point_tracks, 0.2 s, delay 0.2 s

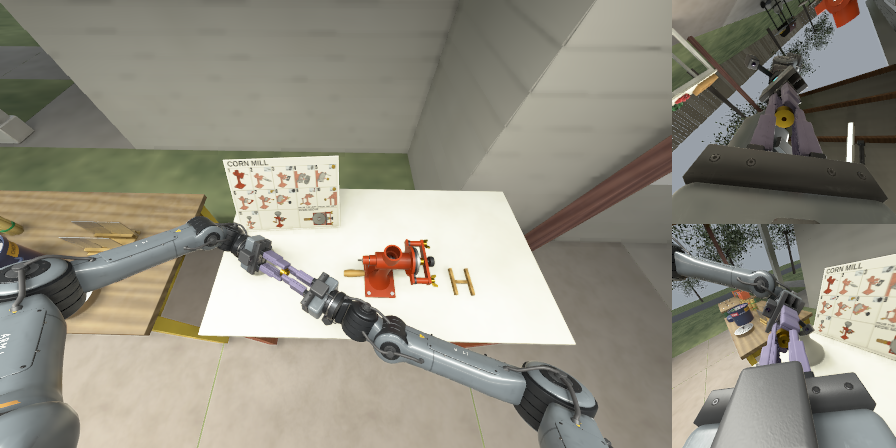R -120 134 586, -84 -43 32, 54 -64 55, 17. L -143 124 596, 85 40 -35, 32 -91 -26, 26. Base. Camera 830, 0 -53 -85
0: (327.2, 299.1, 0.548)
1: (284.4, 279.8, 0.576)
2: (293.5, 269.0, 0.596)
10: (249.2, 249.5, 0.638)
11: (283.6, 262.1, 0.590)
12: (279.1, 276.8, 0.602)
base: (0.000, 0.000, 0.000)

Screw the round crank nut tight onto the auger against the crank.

0: (327.0, 299.1, 0.548)
1: (281.1, 283.5, 0.570)
2: (296.1, 265.7, 0.603)
10: (249.3, 249.5, 0.637)
11: (282.5, 266.2, 0.593)
12: (280.5, 272.8, 0.598)
